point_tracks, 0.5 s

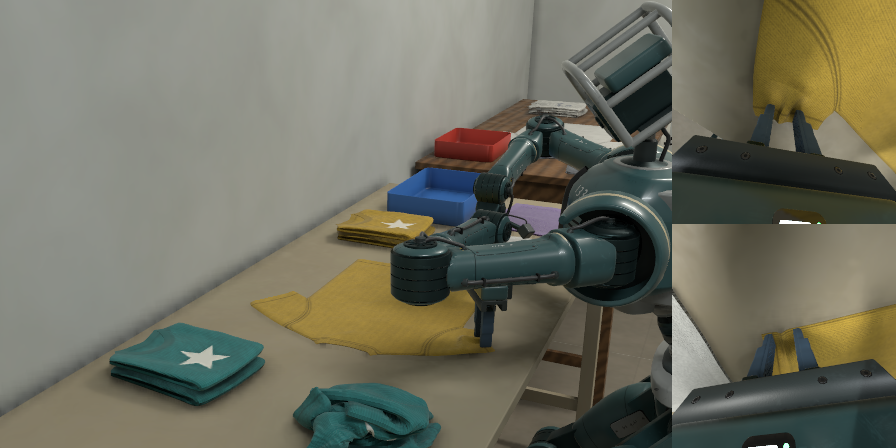R 323 125 1805, 0 95 31, -43 28 -86, 27. L 270 206 1545, 0 95 30, -11 -30 95, 27. Base. Camera 676, 0 -95 -30
0: (488.5, 228.0, 1.768)
1: (488.5, 277.4, 1.825)
2: (482.5, 284.8, 1.784)
10: (485.7, 274.2, 1.508)
11: (478.4, 329.8, 1.567)
12: (485.5, 340.8, 1.522)
base: (0.000, 0.000, 0.000)

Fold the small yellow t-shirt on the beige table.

0: (488.7, 229.2, 1.769)
1: (488.2, 279.1, 1.823)
2: (483.1, 285.4, 1.789)
10: (485.3, 275.4, 1.509)
11: (478.8, 331.7, 1.564)
12: (484.8, 341.1, 1.526)
